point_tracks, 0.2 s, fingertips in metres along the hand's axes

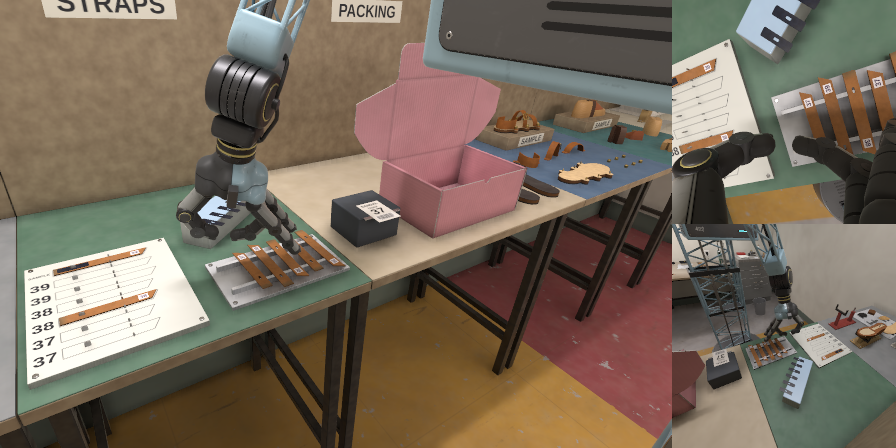R -202 23 750, -27 75 61, 95 9 31, 19, tips 0 -22 158, 30 123 158, 0 20 160, -30 125 157. Base. Camera 496, 5 -87 -49
0: (230.5, 181.9, 0.677)
1: (211.8, 234.8, 0.744)
2: (234.0, 236.5, 0.756)
3 thumb: (0.000, -0.022, 0.158)
4 index: (0.030, 0.123, 0.158)
5 middle: (0.000, 0.020, 0.160)
6 ring: (-0.030, 0.125, 0.157)
base: (0.000, 0.000, 0.000)

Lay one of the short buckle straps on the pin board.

0: (234.6, 183.7, 0.695)
1: (223.5, 239.6, 0.760)
2: (245.0, 237.3, 0.774)
4 index: (0.030, 0.125, 0.157)
5 middle: (0.000, 0.021, 0.160)
6 ring: (-0.030, 0.124, 0.158)
